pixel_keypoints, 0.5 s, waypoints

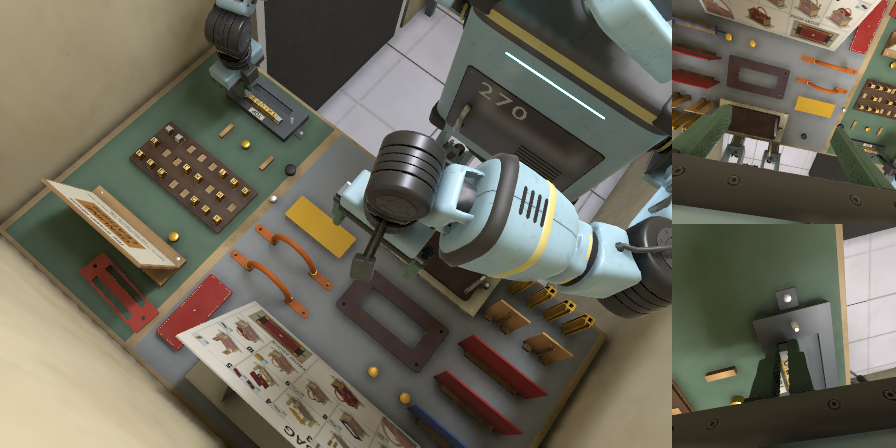R -206 -301 1251, -2 30 95, 64 -73 24, 10. L 53 26 766, -9 36 93, -78 -60 16, 110. Base. Camera 1115, 9 -36 -93

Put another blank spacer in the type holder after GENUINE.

R403248507404303505410295504 L553477500 B500500500
